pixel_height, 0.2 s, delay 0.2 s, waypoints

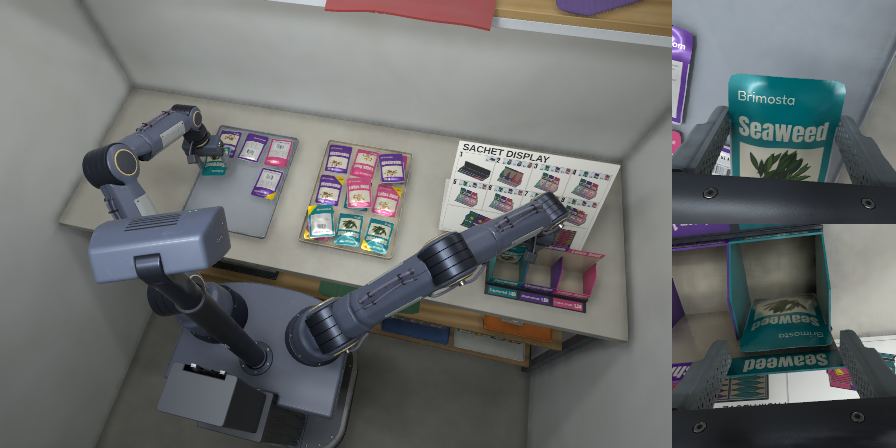R 438 1159 507, 2 100 7, -97 0 23, 83. L -454 1200 828, 7 100 -4, -99 8 8, 79. Base. Camera 1305, -5 89 45, 100 5 0

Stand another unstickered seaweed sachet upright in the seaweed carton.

R505227216497521513507 L235166135485468484495 B500500500
